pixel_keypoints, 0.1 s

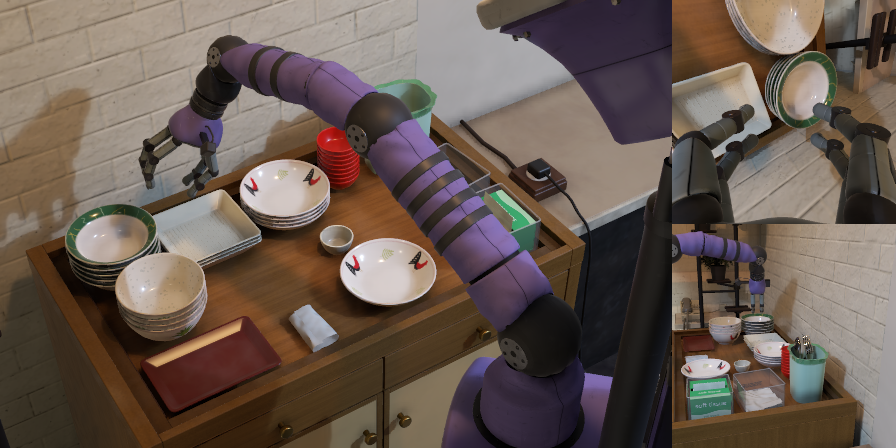R -285 -76 1930, -46 76 46, -83 -18 -52, 60, tips 19 -38 147, 18 38 147, -18 38 146, -18 -38 147. Camera 2065, -2 -75 -66

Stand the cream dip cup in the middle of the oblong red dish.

R362350500356441501312426499t500500500i500501500m500501500r500500500
